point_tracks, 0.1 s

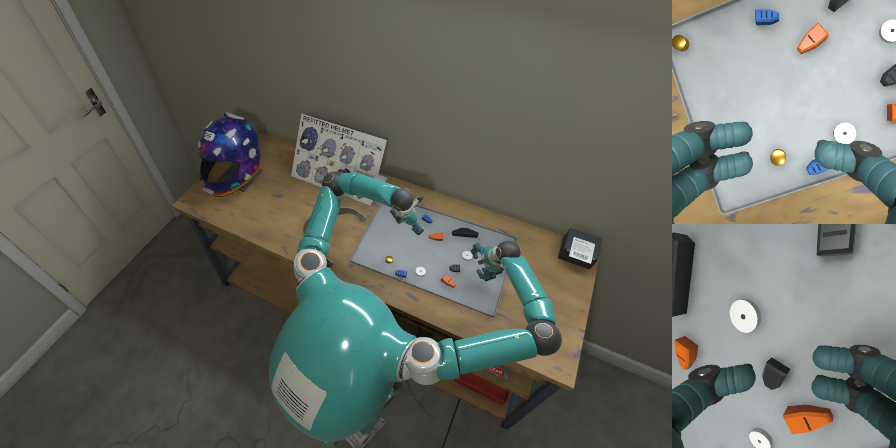R 533 151 1548, -9 26 96, 33 92 -22, 37, tips 0 -28 130, 12 27 131, -12 26 131. L 267 2 1512, 25 34 91, 66 63 -41, 41, tips 0 29 129, 12 -29 131, -12 -29 130. Base. Camera 2211, -5 -62 -79
0: (491.1, 257.2, 1.433)
1: (473.6, 255.9, 1.554)
2: (479.7, 270.2, 1.542)
3: (0.000, -0.028, 0.130)
4: (0.012, 0.027, 0.131)
5: (-0.012, 0.026, 0.131)
10: (404.5, 211.8, 1.403)
11: (413.7, 228.9, 1.500)
12: (401.6, 218.4, 1.525)
13: (0.000, 0.029, 0.129)
14: (0.012, -0.029, 0.131)
15: (-0.012, -0.029, 0.130)
base: (0.000, 0.000, 0.000)

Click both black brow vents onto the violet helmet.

0: (494.6, 254.8, 1.443)
1: (477.3, 256.2, 1.564)
2: (483.9, 270.3, 1.547)
10: (416.9, 216.8, 1.415)
11: (422.5, 235.4, 1.510)
12: (413.4, 224.7, 1.534)
13: (0.000, 0.024, 0.128)
14: (0.012, -0.025, 0.130)
15: (-0.012, -0.025, 0.129)
